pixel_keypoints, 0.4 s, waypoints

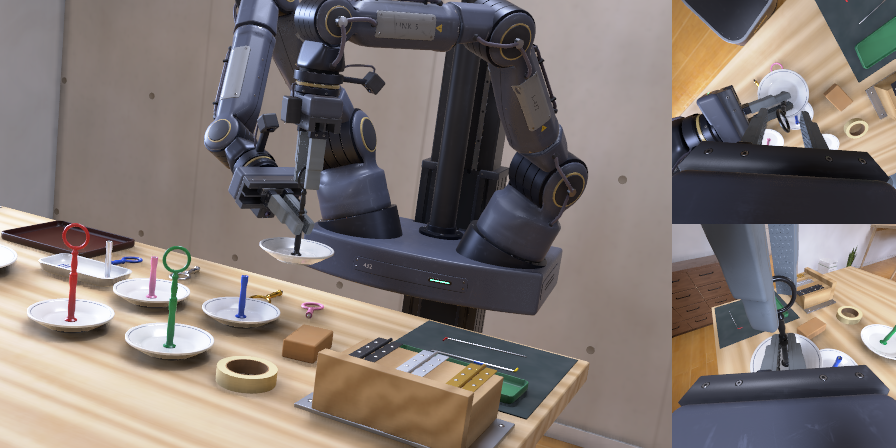R -51 1 1345, 52 59 -62, -78 3 -63, 9. L -42 -67 1332, -12 97 21, 31 24 -92, 45. Camera 1223, 12 -97 -21

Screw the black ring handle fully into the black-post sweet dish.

R425431500470499498459500502 L480305500490435515449424485
